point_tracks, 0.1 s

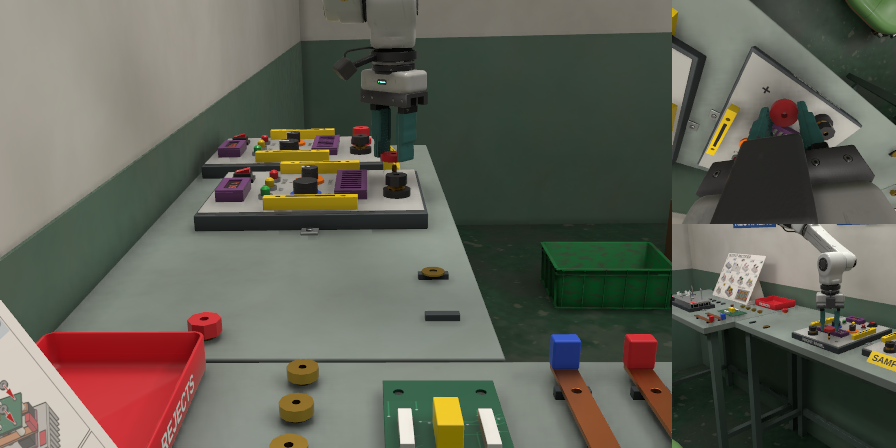R 89 -113 1131, 3 95 30, 68 20 -71, 38. Base. Camera 310, -3 -95 -30
0: (392.5, 70.9, 1.094)
1: (379.1, 147.4, 1.151)
2: (406.7, 152.4, 1.110)
base: (0.000, 0.000, 0.000)

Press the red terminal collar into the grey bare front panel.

0: (392.4, 71.1, 1.094)
1: (380.4, 147.9, 1.148)
2: (405.3, 152.4, 1.111)
